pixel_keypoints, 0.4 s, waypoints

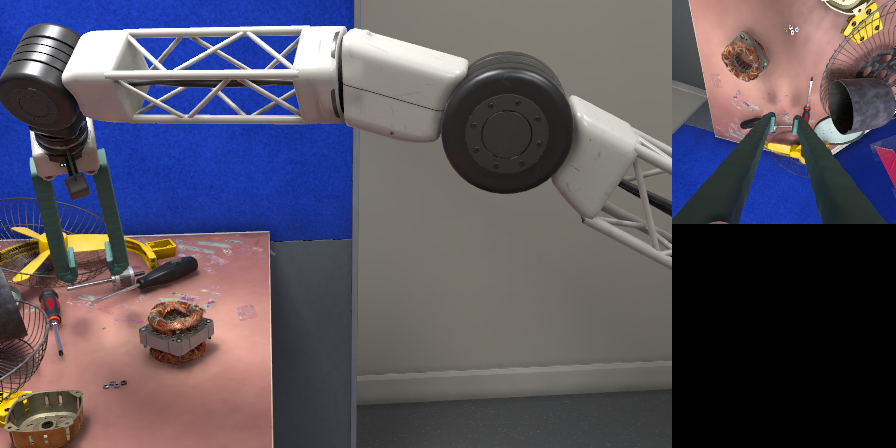R -387 58 1215, -14 55 82, -95 15 -27, 46. Camera 1363, 0 -93 -36

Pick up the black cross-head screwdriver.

R211541514236575521190587515
